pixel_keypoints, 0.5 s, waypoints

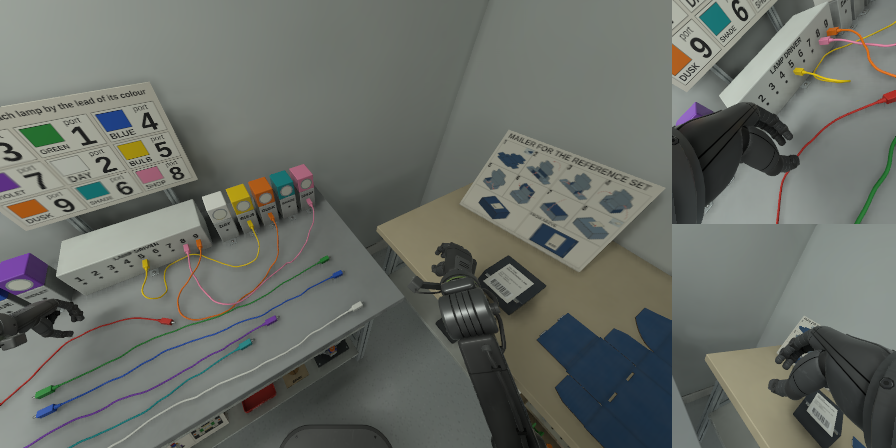R 235 84 594, -3 19 98, 48 -86 18, 22, tips 13 22 105, 20 56 106, 5 57 105, -8 34 55, -18 32 50. L -600 230 587, 12 66 74, 16 72 -67, 21, tips 13 -22 105, 20 -56 106, 5 -56 105, -8 -34 55, -18 -33 50. Base. Head 0 48. Camera 1513, 0 -67 -74

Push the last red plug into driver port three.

R627548501596567499604539502t500500500r500500499l500500500 L251583560291635543303610540t500500500i500500500m500499500l500500500 B500500500
